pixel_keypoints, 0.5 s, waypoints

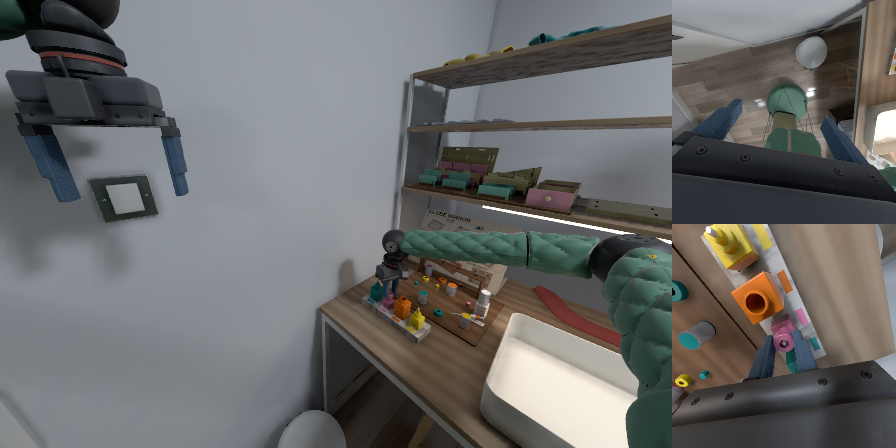R 200 257 832, 0 93 36, -92 14 -37, 26. L -268 -46 287, 0 94 35, 96 -9 26, 110. Base. Camera 622, 0 -94 -35

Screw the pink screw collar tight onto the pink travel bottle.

R555564504555603502548607507 L256283499349442500227450500 B500500500
